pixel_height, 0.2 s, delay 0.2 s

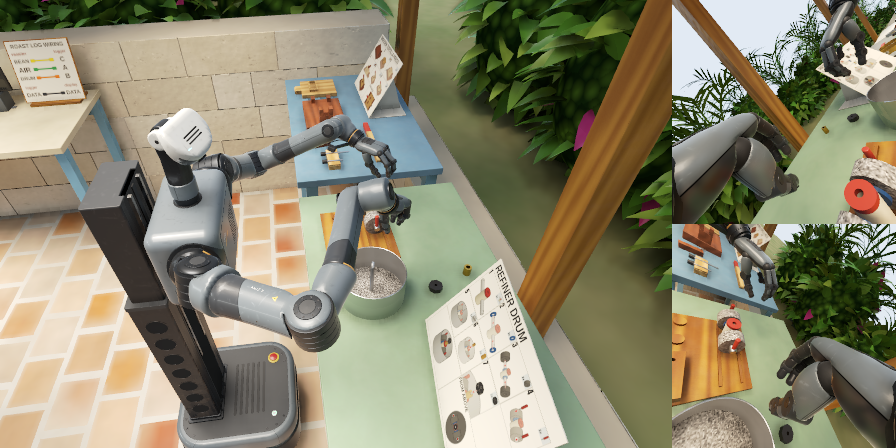R 143 798 870, 5 100 3, 59 -5 81, 28, tips 17 24 124, 26 69 124, 6 69 125, -13 40 66. L 146 823 1154, 42 87 -27, -72 50 48, 29, tips 17 -24 124, 26 -69 124, 6 -69 124, -13 -40 67. Base. Camera 1011, -1 67 74, 100 2 0

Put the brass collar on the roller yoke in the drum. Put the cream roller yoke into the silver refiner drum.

R390233177500500500499t500500500i500499500m500500500r500500500 L382181151500500500499t500500500i500500500m500500500r500500500 B500500500
